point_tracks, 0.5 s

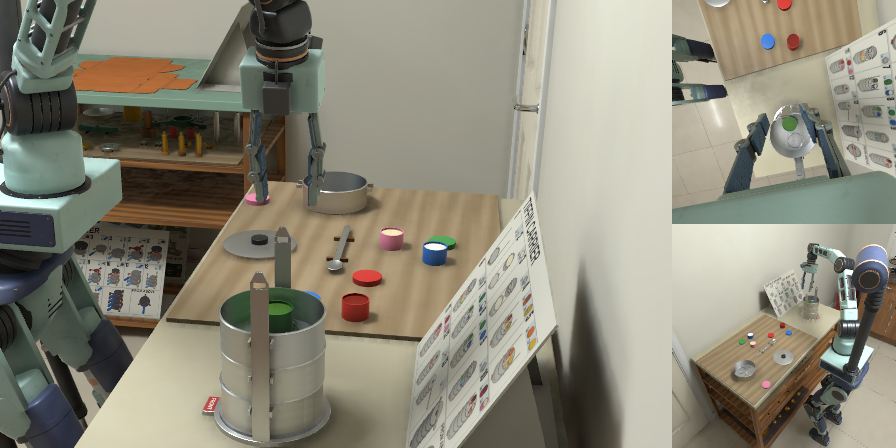R -63 -50 1259, 1 83 55, 99 7 -12, 56. Base. Camera 1552, 2 -93 -36
0: (283.1, 101.9, 1.192)
1: (258.0, 183.1, 1.263)
2: (315.1, 186.8, 1.254)
base: (0.000, 0.000, 0.000)

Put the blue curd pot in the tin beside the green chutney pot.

0: (331.4, 105.6, 1.305)
1: (304.3, 182.7, 1.368)
2: (357.3, 186.4, 1.359)
